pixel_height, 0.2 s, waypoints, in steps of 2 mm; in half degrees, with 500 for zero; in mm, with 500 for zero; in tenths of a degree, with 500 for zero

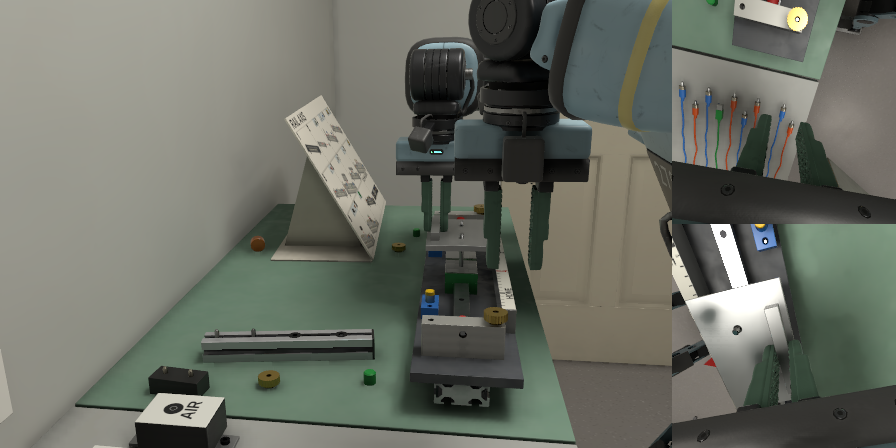R 136 268 904, 0 100 -1, -98 0 17, 12. L 157 201 567, 0 100 0, 98 0 -18, 26. Base. Camera 1268, -1 28 96, 100 3 0

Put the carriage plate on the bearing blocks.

R436222499500500498489 L513253533500501500500 B500501500
